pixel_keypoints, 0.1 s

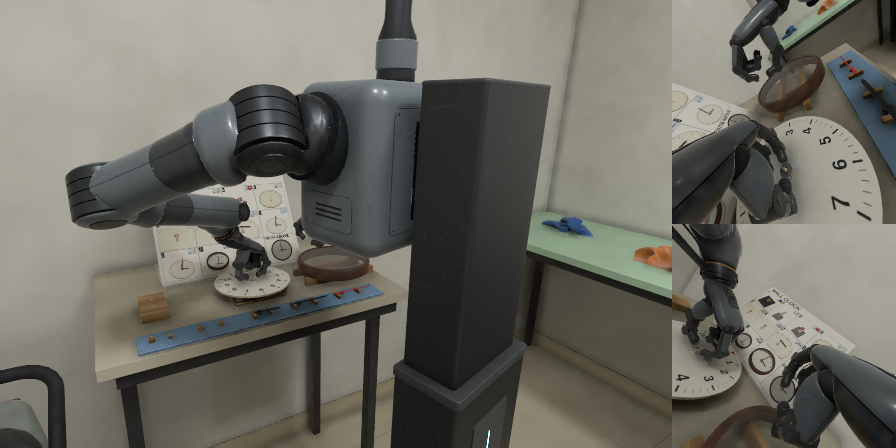R -82 50 1186, -38 81 46, -77 -54 32, 8, tips 17 29 108, 25 63 108, 6 44 75, -13 40 66. L -228 145 1104, -2 97 25, -59 19 -79, 9, tips 17 -28 108, 26 -64 109, 6 -43 74, -13 -40 66. Base. Camera 483, 1 -96 -27

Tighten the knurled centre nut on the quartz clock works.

R486473500476529499466519501t500500499i500500500m500500500r500500500 L414515498412582494418574505t500500500i500500500m500500499r500500499 B500500500
